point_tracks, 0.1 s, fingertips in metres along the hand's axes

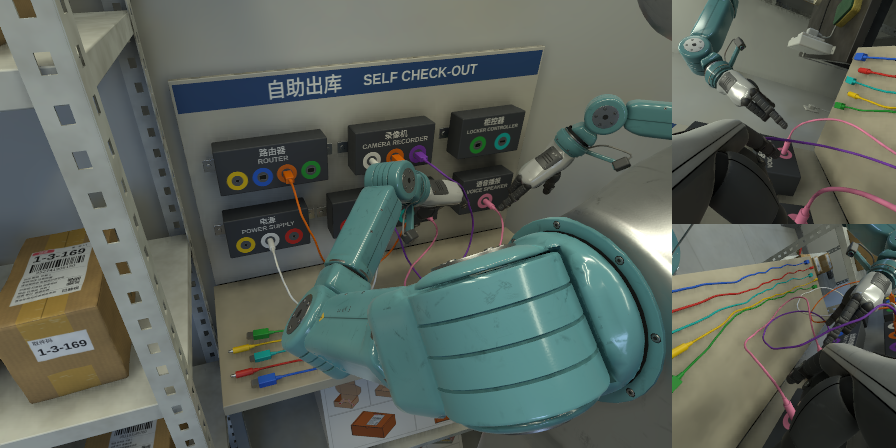R 412 -57 921, 4 51 86, -93 33 -16, 70, tips 15 -12 123, 15 103 125, 7 43 74. L 211 -18 874, 9 39 92, -93 36 -6, 72, tips 15 12 123, 15 -106 123, 7 -43 74. Base. Camera 625, -2 -84 -54
0: (544.8, 162.3, 0.817)
1: (541.0, 190.5, 0.928)
2: (505.4, 203.8, 0.913)
3 thumb: (0.015, -0.012, 0.123)
4 index: (0.015, 0.103, 0.125)
5 middle: (0.007, 0.043, 0.074)
10: (445.2, 187.1, 0.764)
11: (416.3, 222.2, 0.871)
12: (456.9, 206.3, 0.877)
13 thumb: (0.015, 0.012, 0.123)
14 index: (0.015, -0.106, 0.123)
15 middle: (0.007, -0.043, 0.074)
base: (0.000, 0.000, 0.000)

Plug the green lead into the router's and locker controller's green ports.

0: (546.3, 163.4, 0.815)
1: (542.0, 191.6, 0.925)
2: (506.9, 204.8, 0.911)
3 thumb: (0.015, -0.011, 0.124)
4 index: (0.015, 0.102, 0.125)
5 middle: (0.007, 0.044, 0.073)
10: (444.8, 188.4, 0.760)
11: (416.2, 223.4, 0.867)
12: (456.4, 207.7, 0.873)
13 thumb: (0.015, 0.011, 0.123)
14 index: (0.015, -0.101, 0.124)
